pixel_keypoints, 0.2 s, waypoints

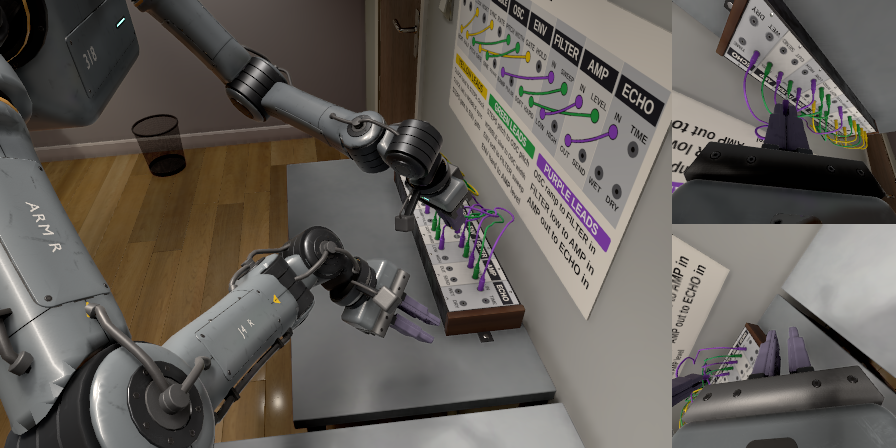R 130 151 703, 78 51 37, -42 86 -30, 16. L 212 -8 865, 47 49 73, -61 -42 67, 5. Base. Camera 729, -5 -78 -63

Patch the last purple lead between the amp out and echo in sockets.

R514614508578646516576681502 L591461527608509522616517527 B500500500
